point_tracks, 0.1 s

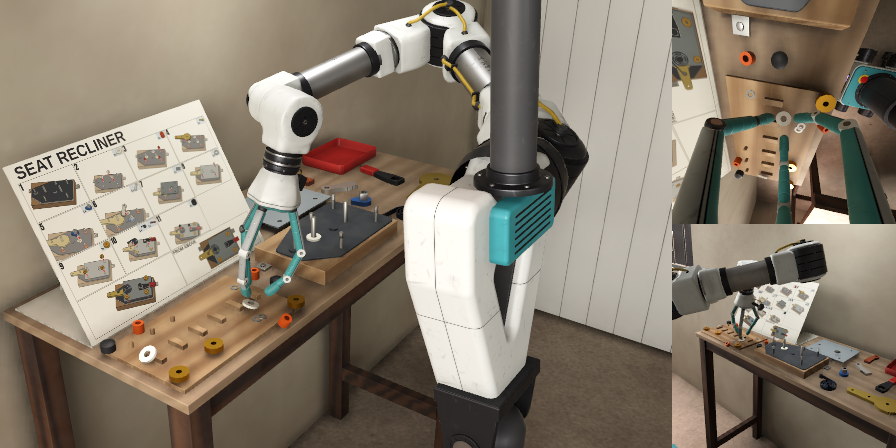R -133 103 1288, -23 93 30, 56 37 -74, 34, tips 0 -24 199, 20 12 199, -20 12 199. Base. Camera 708, 1 -90 -44
0: (268.6, 217.5, 1.253)
1: (246.0, 278.3, 1.308)
2: (262.0, 292.5, 1.269)
3: (0.000, -0.024, 0.199)
4: (0.020, 0.012, 0.199)
5: (-0.020, 0.012, 0.199)
base: (0.000, 0.000, 0.000)

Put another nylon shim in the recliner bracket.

0: (268.2, 223.8, 1.257)
1: (245.1, 283.9, 1.312)
2: (260.8, 298.4, 1.272)
